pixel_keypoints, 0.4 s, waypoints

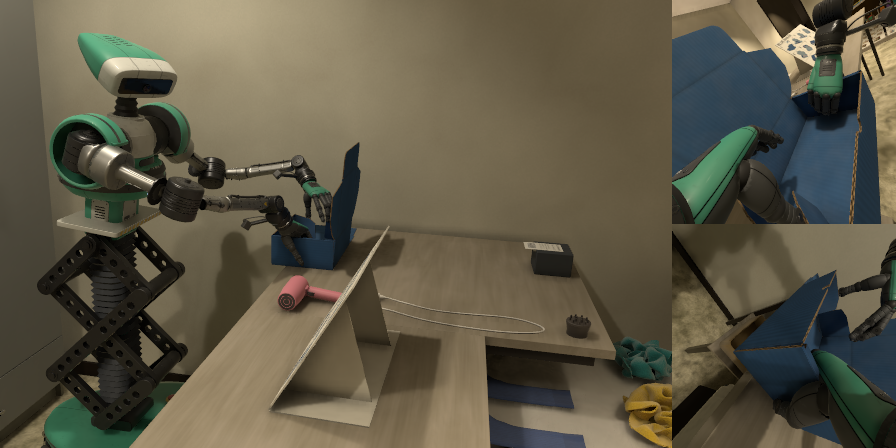R -107 113 1979, 40 91 4, 18 -13 97, 5, tips 14 36 124, 20 56 124, 4 55 125, -12 54 121, -27 54 109. L -66 -15 2165, 12 99 2, -49 4 87, 96, tips 15 12 123, 21 -106 124, 4 -106 125, -13 -107 122, -28 -103 103. Base. Camera 1462, 3 -96 -27

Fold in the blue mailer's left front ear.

R448506502464559503466558499t502517494i500493497m500496498r500499500l500500500 L466446479462497487471503482t502498501i500501500m500501500r500500500l500499500
